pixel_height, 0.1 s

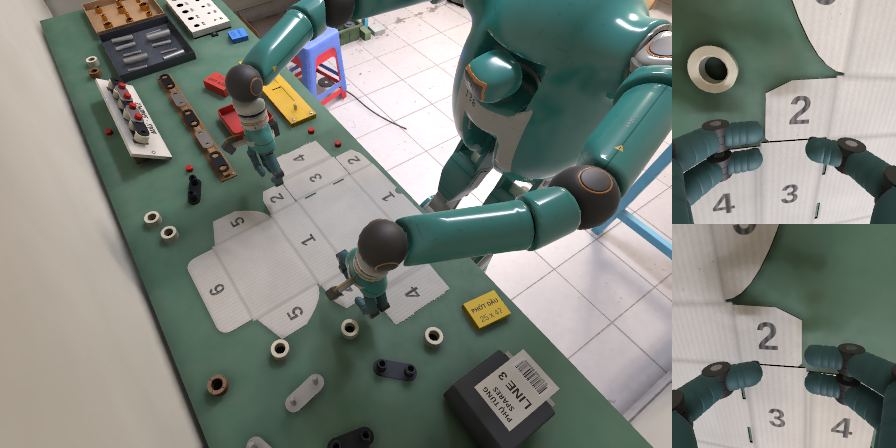R -158 704 628, 11 98 -18, -55 21 81, 30, tips 0 -24 130, 12 23 131, -12 23 131. L 35 708 341, -12 98 18, -54 -22 82, 30, tips 0 24 130, 12 -23 131, -12 -23 131. Base. Camera 751, 0 82 57, 100 1 0

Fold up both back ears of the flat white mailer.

R271183025500500500501t500500500i500500500m500500500 L355292021500500500499t500500500i500500500m500500500 B500500500
